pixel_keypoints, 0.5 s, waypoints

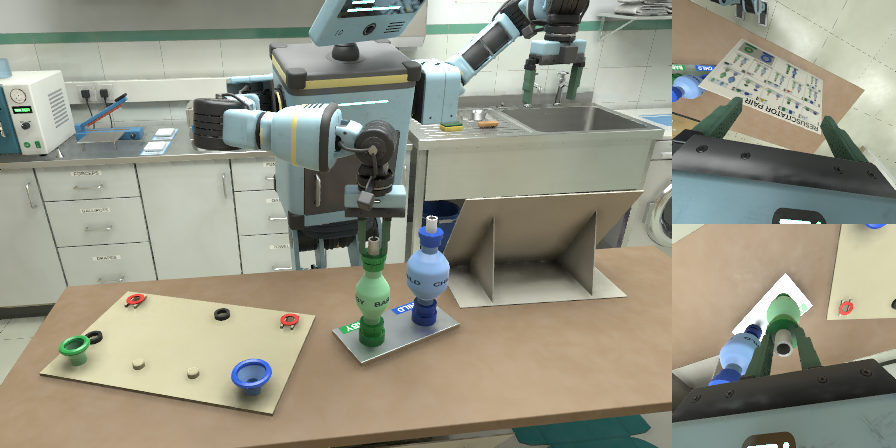R 73 44 971, 1 90 44, -100 0 3, 32. L 491 -294 1145, 1 90 44, 95 -14 27, 110. Base. Camera 700, -1 -90 -43

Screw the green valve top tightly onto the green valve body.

R538448501541531504531534498 L720226500 B500500500
